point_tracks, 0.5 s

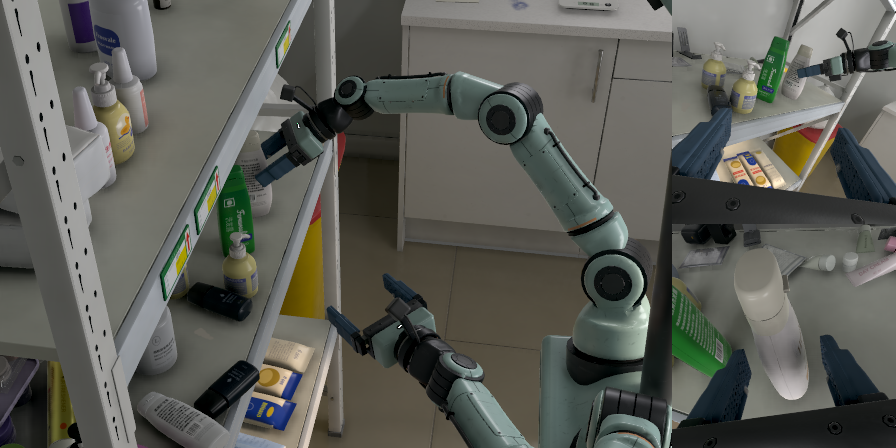R -141 -107 1807, -80 56 21, -20 -59 78, 66. L 41 117 1458, -54 -45 71, 82 -46 34, 94. Camera 1112, -2 -79 -61
0: (310.7, 129.5, 1.781)
1: (263.5, 178.9, 1.773)
2: (257.2, 154.2, 1.841)
10: (408.7, 341.2, 1.373)
11: (391.5, 281.6, 1.478)
12: (331.0, 317.6, 1.438)

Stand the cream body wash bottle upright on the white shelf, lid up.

0: (361.5, 110.3, 1.779)
1: (315.9, 163.6, 1.760)
2: (305.0, 131.9, 1.850)
10: (408.9, 341.2, 1.373)
11: (391.7, 281.5, 1.478)
12: (331.1, 317.5, 1.438)
